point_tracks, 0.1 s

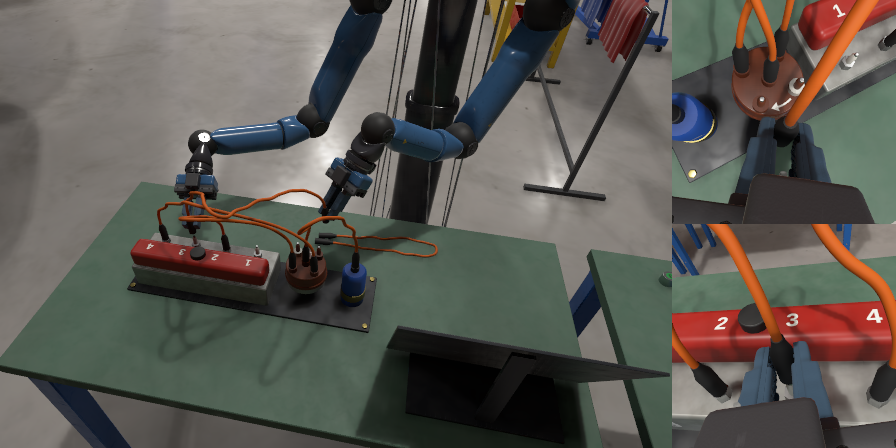R -357 -3 1104, -2 93 -36, -100 -3 -2, 17. L -18 -28 1058, -50 82 28, -67 -57 47, 16. Base. Camera 930, 3 -72 -70
0: (196.9, 178.1, 1.146)
1: (198.1, 222.0, 1.104)
2: (183.1, 221.6, 1.103)
10: (353.3, 168.1, 1.024)
11: (322.4, 207.1, 1.067)
12: (332.6, 215.7, 1.049)
base: (0.000, 0.000, 0.000)

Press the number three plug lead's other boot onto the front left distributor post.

0: (197.1, 178.2, 1.146)
1: (194.9, 222.0, 1.103)
2: (186.8, 221.7, 1.103)
10: (351.7, 176.5, 1.023)
11: (320.8, 216.9, 1.053)
12: (326.2, 221.6, 1.043)
